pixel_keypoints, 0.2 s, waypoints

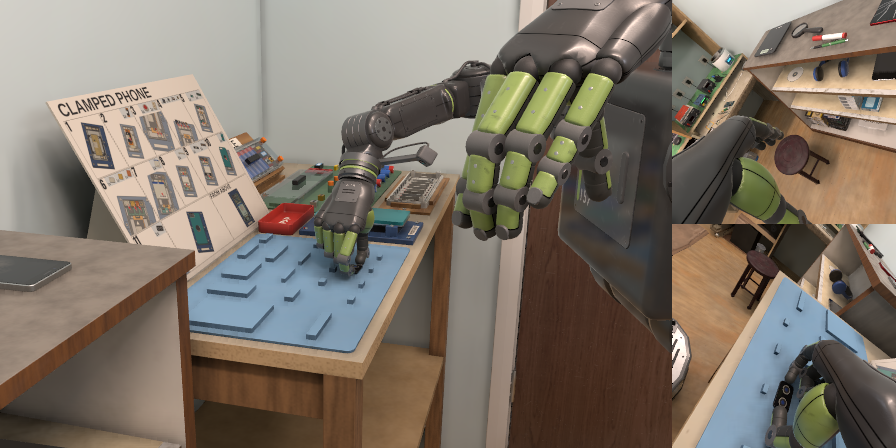R 27 73 1088, 0 96 28, -36 26 -89, 17, tips 17 24 107, 17 69 108, 6 44 67, -10 41 60, -22 40 54. L 126 -17 442, -1 96 29, 81 -16 56, 96, tips 15 12 123, 21 -106 124, 4 -106 125, -13 -107 122, -28 -104 102. Base. Camera 388, 1 -96 -29

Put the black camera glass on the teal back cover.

R517404494520517489514523502t500502499i501497499m500501499r500500500l500500499 L720152501760438500636477501 B500500500
